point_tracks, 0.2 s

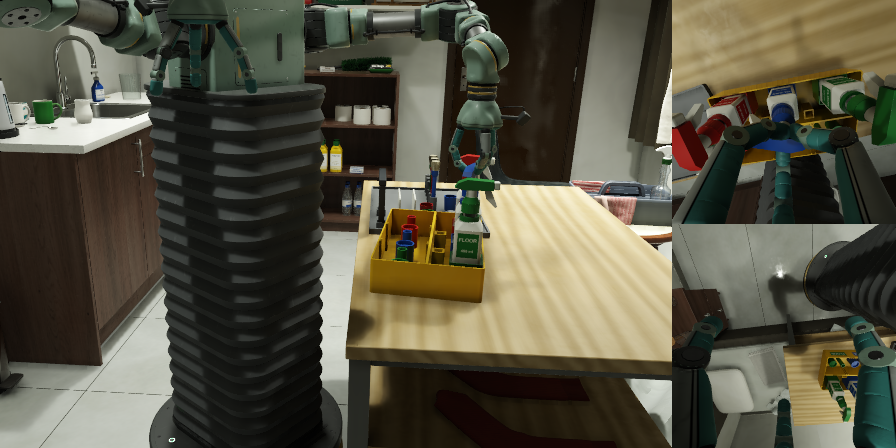R -213 -223 941, -1 95 32, 66 -23 72, 142, tips 0 -82 147, 71 41 147, -71 41 147. L 305 -121 1298, -1 95 31, 14 31 -94, 12, tips 0 13 142, 8 4 139, -18 -12 145. Base. Camera 525, 1 -95 -31
0: (196.1, 1.5, 0.903)
1: (156.1, 85.6, 0.882)
2: (240.2, 79.4, 0.999)
3: (0.000, -0.082, 0.147)
4: (0.071, 0.041, 0.147)
5: (-0.071, 0.041, 0.147)
10: (479.2, 112.3, 1.260)
11: (477.1, 169.3, 1.283)
12: (471.8, 166.1, 1.313)
13: (0.000, 0.013, 0.142)
14: (0.008, 0.004, 0.139)
15: (-0.018, -0.012, 0.145)
base: (0.000, 0.000, 0.000)

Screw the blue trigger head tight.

0: (196.4, 1.5, 0.903)
1: (156.4, 85.6, 0.882)
2: (240.4, 79.4, 0.999)
10: (477.7, 114.5, 1.260)
11: (471.1, 171.4, 1.282)
12: (474.7, 168.1, 1.312)
13: (0.000, -0.007, 0.130)
14: (-0.015, -0.009, 0.130)
15: (0.013, 0.019, 0.116)
